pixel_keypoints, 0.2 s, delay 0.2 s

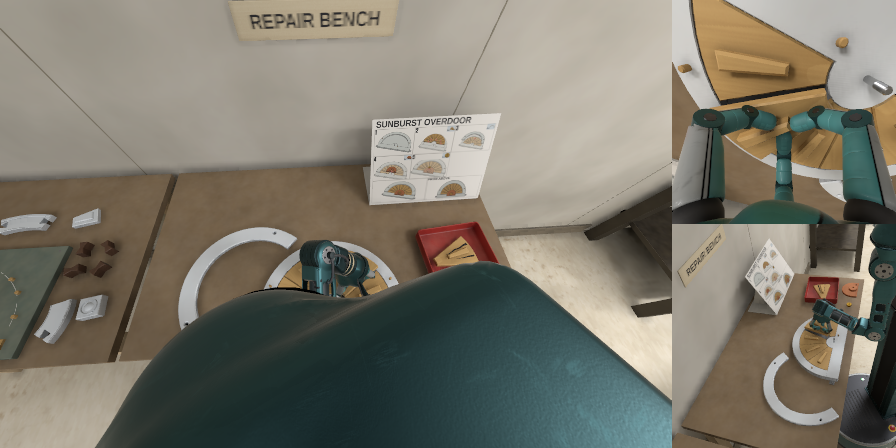R 43 163 747, 5 41 91, -100 -1 6, 16, tips 0 -19 136, 14 8 134, -12 7 137. Base. Head -37 61. Camera 1620, 0 -49 -87

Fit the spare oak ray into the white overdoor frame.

R513564502517579503510578501t500511492i498499500m512487486 B500500500
